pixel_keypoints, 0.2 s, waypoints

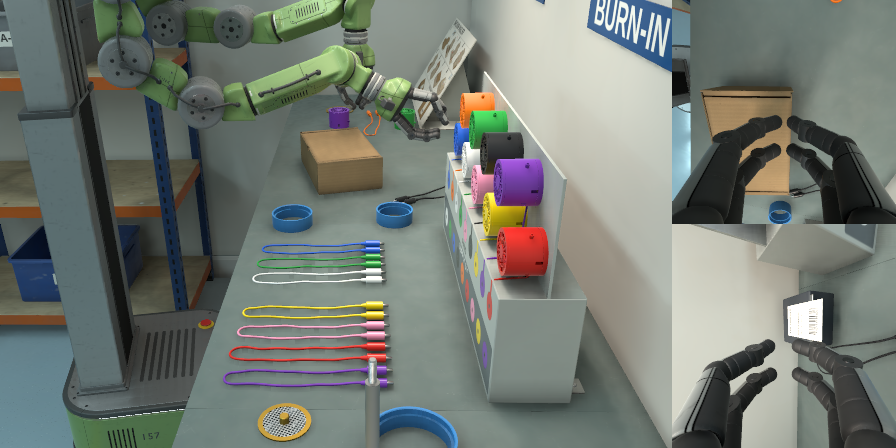R 225 -216 1451, 86 50 6, -48 79 38, 18, tips 19 -17 147, 18 17 147, -18 17 146, -18 -16 147. L 51 -311 1694, 2 90 43, 98 -10 17, 4, tips 18 10 146, 18 -10 146, -18 -11 146, -18 11 147. Base. Camera 608, -2 -90 -43

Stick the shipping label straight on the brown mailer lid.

R554319501607347500595373502t500500500i500500500m500500500r500500500 L519247500522317499515318500t500501500i500500500m500500500r500500500
